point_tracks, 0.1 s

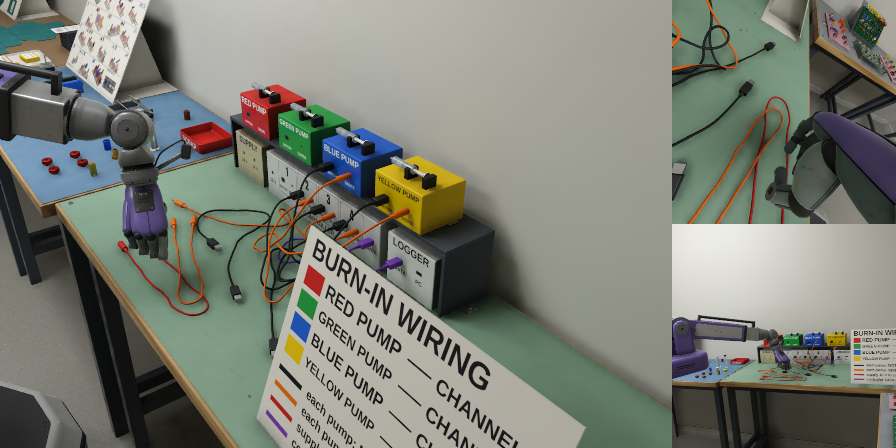R -320 50 1243, -1 70 71, 22 70 -68, 7, tips 18 29 104, 18 66 105, 6 36 87, -9 31 78, -18 32 70. Base. Camera 1530, -1 -86 -51
0: (150.5, 203.1, 1.158)
1: (162.0, 244.7, 1.252)
2: (162.7, 255.1, 1.234)
3: (0.018, 0.029, 0.104)
4: (0.018, 0.066, 0.105)
5: (0.006, 0.036, 0.087)
6: (-0.009, 0.031, 0.078)
7: (-0.018, 0.032, 0.070)
base: (0.000, 0.000, 0.000)

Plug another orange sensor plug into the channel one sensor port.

0: (155.0, 202.1, 1.168)
1: (165.2, 242.1, 1.264)
2: (168.5, 252.2, 1.247)
5: (0.006, 0.037, 0.087)
6: (-0.009, 0.031, 0.077)
7: (-0.018, 0.033, 0.071)
